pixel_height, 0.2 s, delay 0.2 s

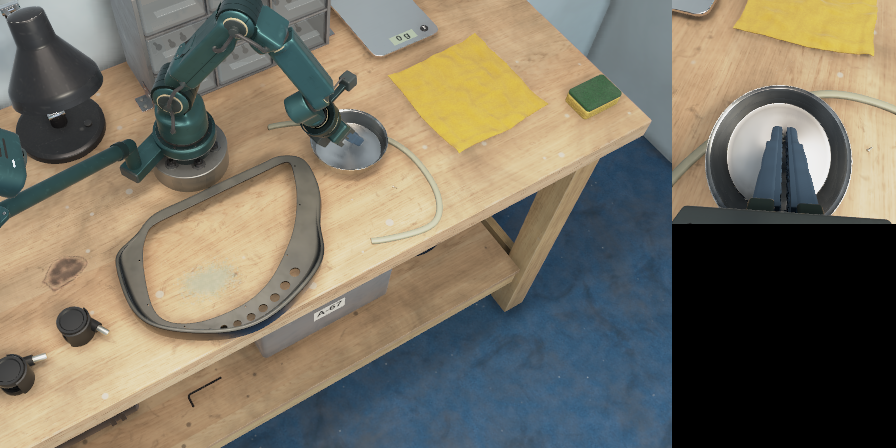R 79 1157 928, 44 82 38, 65 0 -76, 4. Camera 1194, 3 84 53, 100 -4 0

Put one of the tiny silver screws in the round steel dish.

R353138030500500501501
